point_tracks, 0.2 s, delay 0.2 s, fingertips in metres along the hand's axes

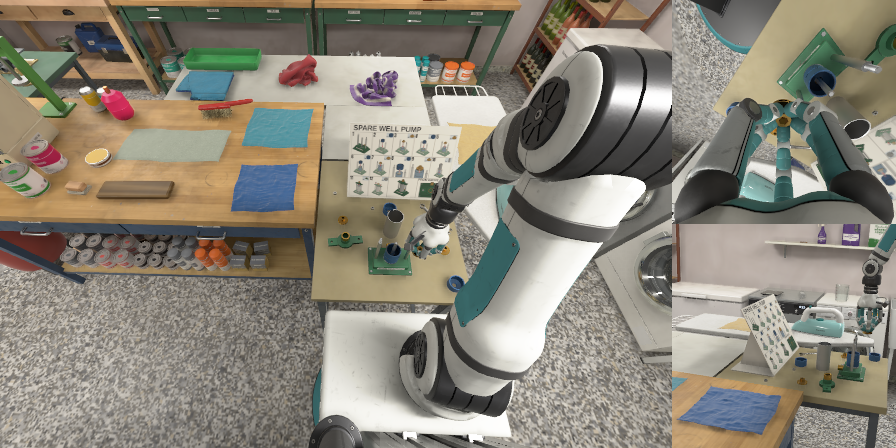R 257 75 833, -3 56 83, 24 -80 55, 14, tips 0 -14 147, 13 -5 148, 9 13 147, -10 12 147, -14 -5 147. Base. Camera 938, 0 -54 -84
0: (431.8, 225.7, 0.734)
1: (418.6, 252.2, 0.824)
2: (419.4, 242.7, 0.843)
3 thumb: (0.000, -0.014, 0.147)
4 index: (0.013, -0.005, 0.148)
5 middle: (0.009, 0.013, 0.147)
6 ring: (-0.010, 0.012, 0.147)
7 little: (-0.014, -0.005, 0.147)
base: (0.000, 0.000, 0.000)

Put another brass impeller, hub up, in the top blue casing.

0: (416.6, 215.7, 0.744)
1: (404.2, 240.3, 0.839)
2: (406.6, 235.4, 0.849)
3 thumb: (0.000, -0.006, 0.142)
4 index: (-0.001, 0.002, 0.139)
5 middle: (0.001, 0.001, 0.140)
6 ring: (-0.002, 0.002, 0.140)
7 little: (-0.002, 0.000, 0.140)
